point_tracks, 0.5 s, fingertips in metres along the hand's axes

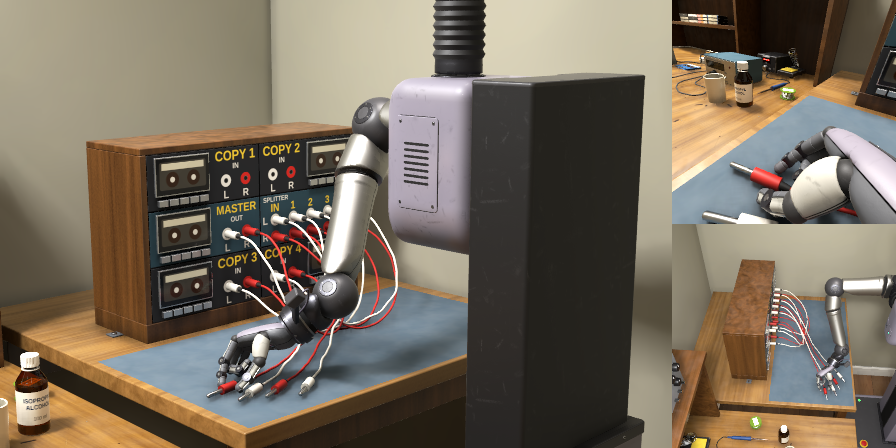R -154 236 1531, -39 82 -41, -81 -11 57, 12, tips 13 22 104, 13 56 106, 6 36 62, -9 34 55. Base. Camera 1334, 0 -98 -19
0: (265.2, 312.2, 1.580)
1: (239.2, 383.7, 1.522)
2: (223.1, 379.6, 1.540)
3 thumb: (0.013, 0.022, 0.104)
4 index: (0.013, 0.056, 0.106)
5 middle: (0.006, 0.036, 0.062)
6 ring: (-0.009, 0.034, 0.055)
base: (0.000, 0.000, 0.000)

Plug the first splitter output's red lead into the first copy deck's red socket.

0: (265.2, 312.7, 1.579)
1: (236.1, 383.5, 1.525)
2: (226.0, 380.8, 1.536)
3 thumb: (0.012, 0.031, 0.105)
4 index: (0.013, 0.046, 0.106)
5 middle: (0.005, 0.036, 0.062)
